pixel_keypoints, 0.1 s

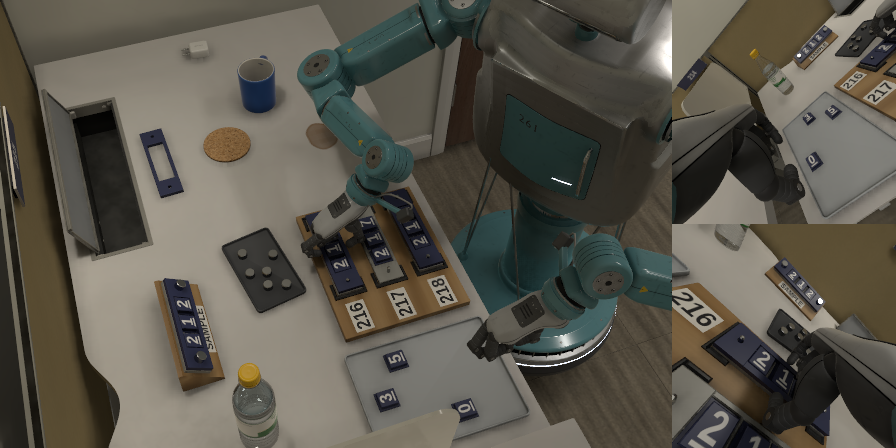R -4 51 1488, 0 62 79, -94 27 -21, 31, tips 15 16 108, 16 79 109, 6 45 63. L 253 192 1208, 0 62 79, 95 -25 20, 22, tips 16 -21 107, 16 -73 108, 7 -44 74. Base. Camera 1228, 0 -62 -79

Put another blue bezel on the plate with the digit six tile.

R496472493511527494482539493t500495504i499503504m500499505 L678624500t500500500i500501500m500500499 B500500500
